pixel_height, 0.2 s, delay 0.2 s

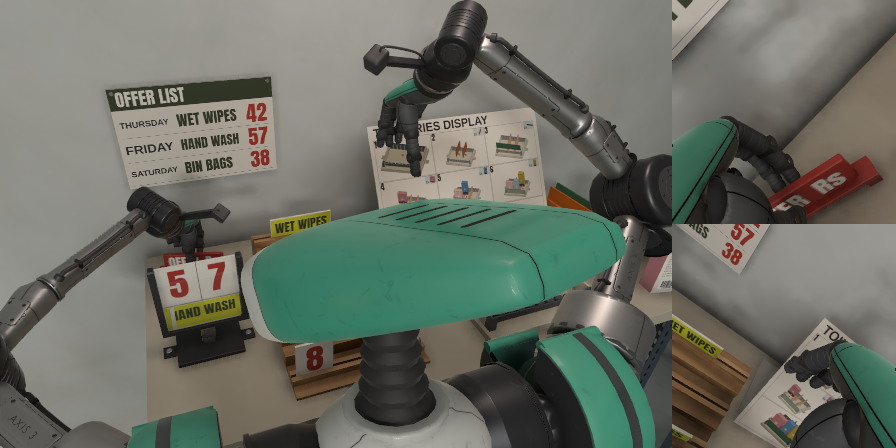R 102 301 691, 0 100 0, -32 0 95, 96, tips 15 -12 123, 21 106 124, 4 106 125, -13 107 122, -28 104 102. L -284 568 778, -1 99 10, 8 10 -99, 17, tips 15 -31 125, 24 -63 126, 7 -63 125, -9 -40 66, -21 -39 59. Base. Camera 598, 0 53 85, 100 -1 0

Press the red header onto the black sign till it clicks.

R398153296 L193255030500500500487t500493500i500508500m500506500r500500500l500500499 B500500500
